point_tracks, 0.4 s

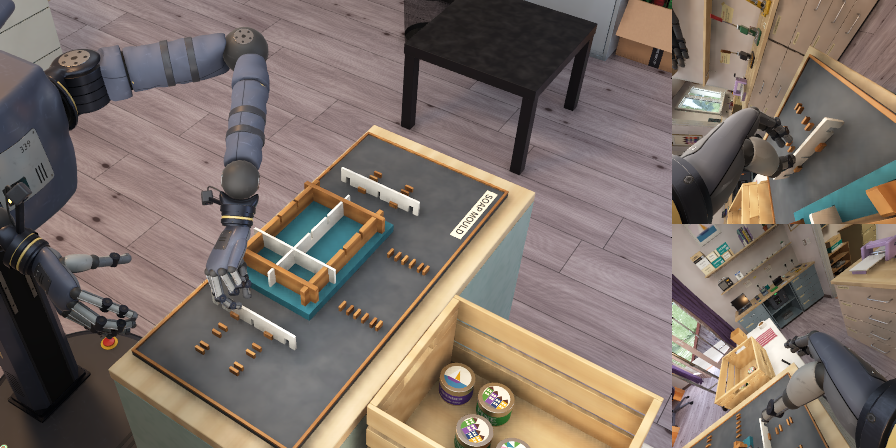R -319 96 1258, 89 12 44, 23 72 -66, 96, tips 15 -12 123, 21 106 124, 4 106 125, -13 107 122, -28 104 102. L -181 138 1563, 36 85 37, 61 -52 60, 16, tips 15 -31 125, 24 -62 125, 7 -63 126, -10 -40 66, -22 -39 60. Camera 1273, -1 -71 -70
0: (42.5, 279.2, 1.205)
1: (122.8, 257.9, 1.296)
2: (127.4, 316.8, 1.220)
3: (0.015, -0.012, 0.123)
4: (0.021, 0.106, 0.124)
5: (0.004, 0.106, 0.125)
6: (-0.013, 0.107, 0.122)
7: (-0.028, 0.104, 0.102)
10: (212.4, 242.4, 1.518)
11: (245.3, 290.7, 1.574)
12: (232.3, 301.7, 1.552)
13: (0.015, -0.031, 0.125)
14: (0.024, -0.062, 0.125)
15: (0.007, -0.063, 0.126)
16: (-0.010, -0.040, 0.066)
17: (-0.022, -0.039, 0.060)

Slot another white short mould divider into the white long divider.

0: (42.6, 279.2, 1.205)
1: (122.9, 257.9, 1.296)
2: (127.5, 316.8, 1.220)
10: (214.7, 255.5, 1.543)
11: (245.6, 303.8, 1.596)
12: (236.2, 312.0, 1.580)
13: (0.015, -0.037, 0.125)
14: (0.024, -0.058, 0.125)
15: (0.007, -0.057, 0.126)
17: (-0.021, -0.039, 0.060)
